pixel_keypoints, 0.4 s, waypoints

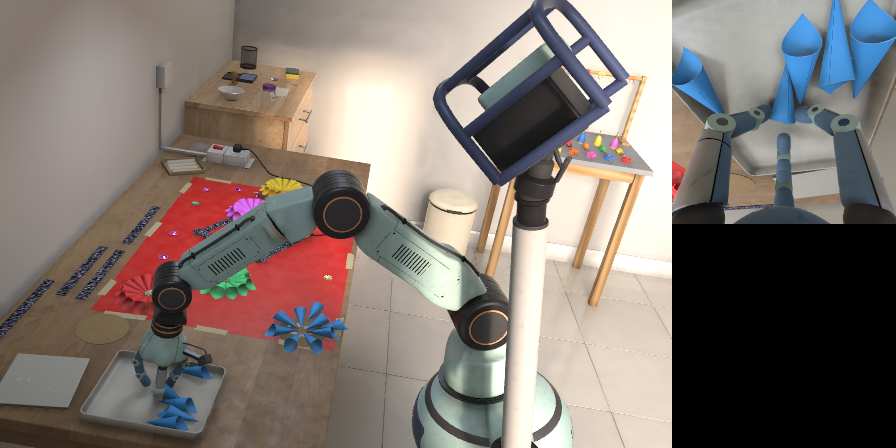R -361 329 1351, -23 85 48, -73 17 -66, 32, tips 0 -24 148, 18 11 145, -24 13 147. Base. Camera 1722, 13 -88 -45

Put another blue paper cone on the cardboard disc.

R330666497334728495312740498t500501499i498497499m500500500
